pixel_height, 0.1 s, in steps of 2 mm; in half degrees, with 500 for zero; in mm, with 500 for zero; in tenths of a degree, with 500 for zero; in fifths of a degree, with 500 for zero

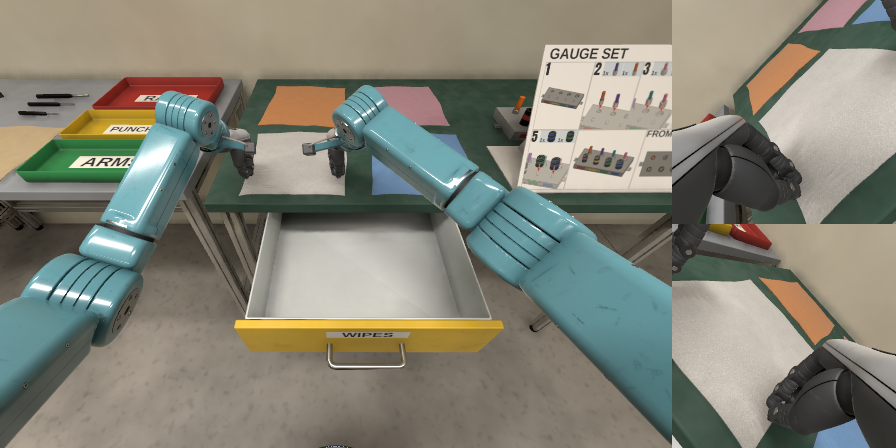R 4 414 525, -1 100 4, -17 -4 98, 0, tips 15 43 124, 22 52 126, 4 49 125. L -205 415 523, 0 100 4, -5 4 -100, 0, tips 15 -43 124, 22 -52 126, 4 -49 125. Base. Head 0 49. Camera 1311, 0 75 66, 100 0 0

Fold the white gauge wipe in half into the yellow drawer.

R337171447500500500500t500503499i500498499 L246171447500500500501t500496499i500503499m500501500 B522500499
